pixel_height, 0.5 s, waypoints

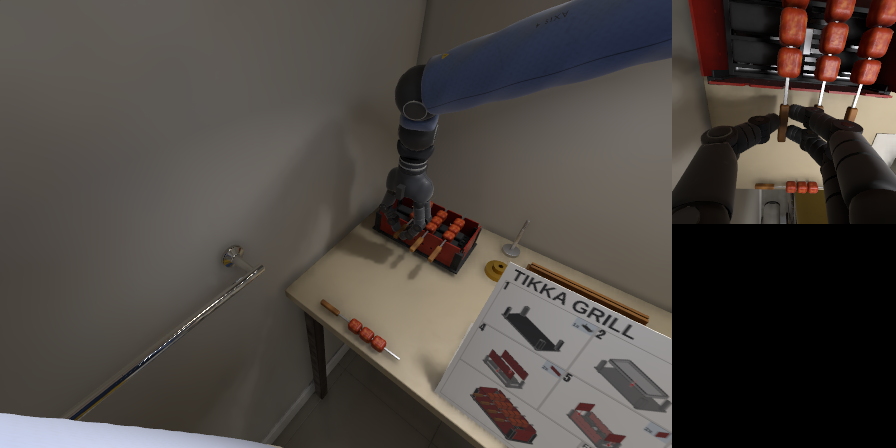R 170 552 563, 2 100 -3, 78 -4 -63, 6, tips 0 -16 176, 15 13 178, -15 12 178. Base. Camera 662, 0 69 72, 100 0 0

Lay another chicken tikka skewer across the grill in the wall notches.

R401230097501499499503t500497500i500502500m500502500 B500500500
